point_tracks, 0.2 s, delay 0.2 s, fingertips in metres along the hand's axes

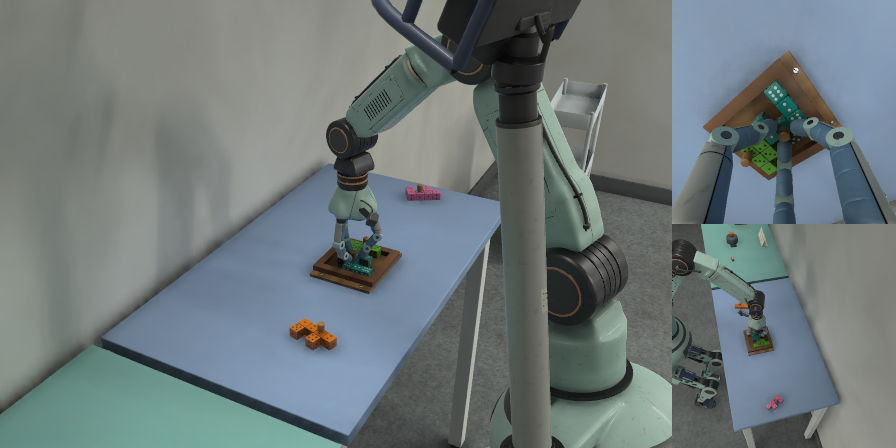R 34 57 1459, 2 89 46, -99 -4 11, 19, tips 0 -18 147, 15 8 146, -15 9 146. Base. Camera 1608, 0 -87 -49
0: (351.5, 197.5, 1.404)
1: (361.5, 251.3, 1.457)
2: (342.2, 250.5, 1.462)
3 thumb: (0.000, -0.018, 0.147)
4 index: (0.015, 0.008, 0.146)
5 middle: (-0.015, 0.009, 0.146)
base: (0.000, 0.000, 0.000)

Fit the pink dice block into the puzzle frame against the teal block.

0: (351.6, 195.0, 1.401)
1: (362.1, 249.0, 1.454)
2: (341.7, 248.1, 1.459)
3 thumb: (0.000, -0.020, 0.146)
4 index: (0.016, 0.009, 0.146)
5 middle: (-0.016, 0.009, 0.147)
